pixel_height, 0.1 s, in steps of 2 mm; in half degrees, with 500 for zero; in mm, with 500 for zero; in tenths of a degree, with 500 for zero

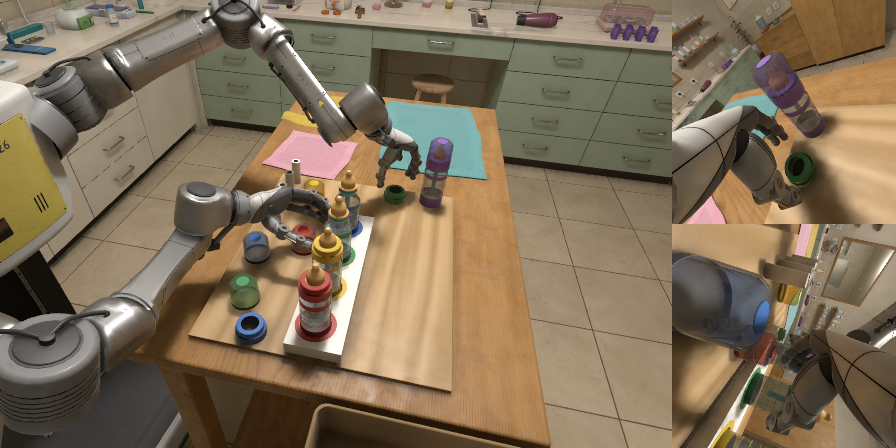R -28 551 637, 88 40 -26, 29 0 96, 78, tips 11 4 133, 25 98 136, 6 98 135, -11 99 132. L 163 568 859, -1 100 0, -83 -1 -55, 75, tips 11 -5 134, 25 -96 136, 7 -96 135, -11 -43 71. Base. Camera 1499, 1 64 77, 100 -2 0

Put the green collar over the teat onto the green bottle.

R315229474500500500501t500500500i500500500m500500500r500500500 L396178465500500500499t500500500i500499500m500499500r500500500 B500500500
